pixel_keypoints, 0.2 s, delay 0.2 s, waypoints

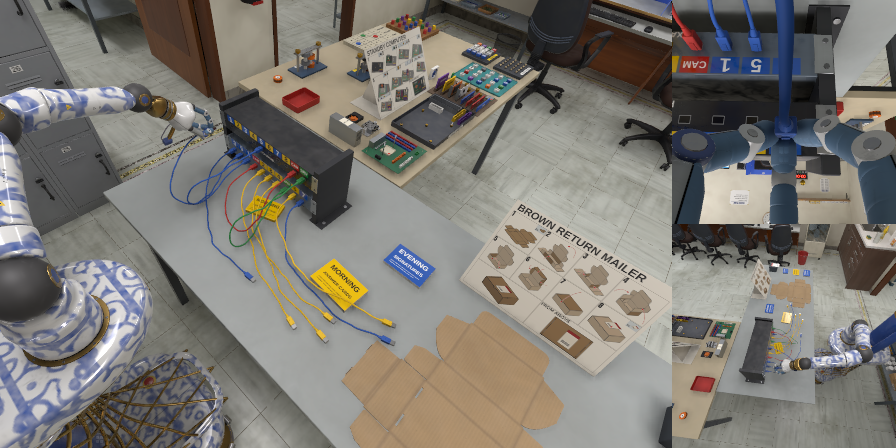R -419 -320 1174, 44 6 89, -38 -89 25, 5, tips 0 -13 144, 12 8 145, -4 2 145. Base. Camera 944, 8 -64 -77

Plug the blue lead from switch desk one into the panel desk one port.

R356339536384359534383352532t501515491i484485488m511492492 B500500500
